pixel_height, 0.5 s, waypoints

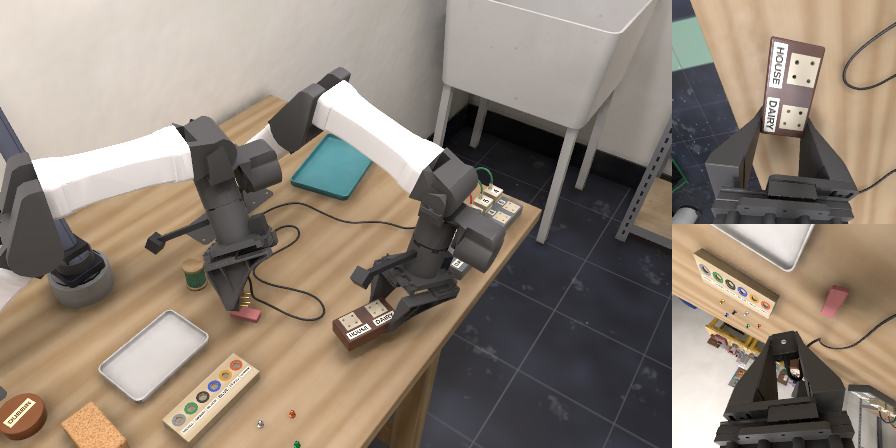R -155 696 588, 32 84 -44, 6 44 89, 29. L 81 731 587, -21 97 -14, -50 1 87, 50. Camera 789, 1 68 74, 100 -1 0

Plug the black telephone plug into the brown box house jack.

R213297108477469516490 L366310078500497500490
